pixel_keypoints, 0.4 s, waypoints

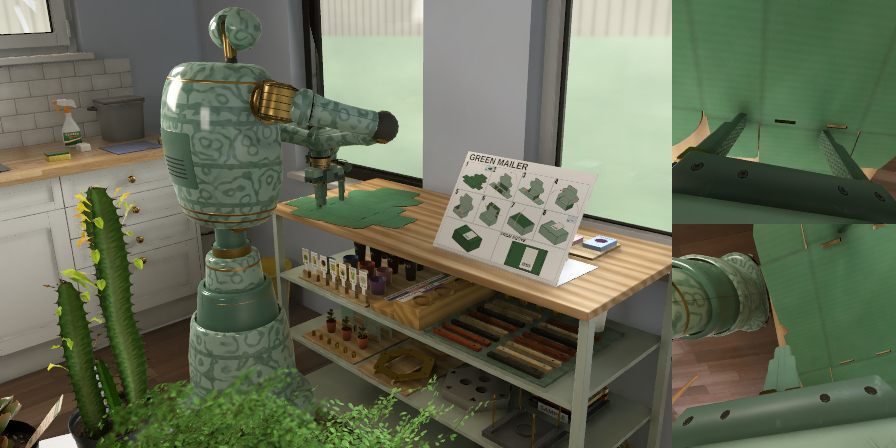R -45 -76 2194, 4 95 30, 71 -24 66, 0. L -21 -87 2414, 5 95 30, -74 23 -63, 100. Base. Camera 677, -4 -95 -31

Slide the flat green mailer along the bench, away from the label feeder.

R484413501484466501488464501 L492416514481468517504458512 B500501500
